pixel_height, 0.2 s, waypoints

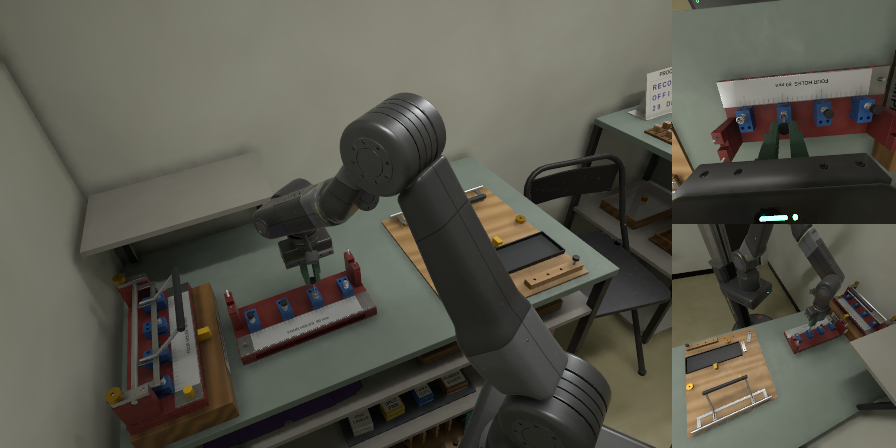R -130 721 691, 0 100 0, -93 0 -36, 13. Base. Camera 851, -6 63 77, 99 10 0

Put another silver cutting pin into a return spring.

R311277128500500500487 B500500500
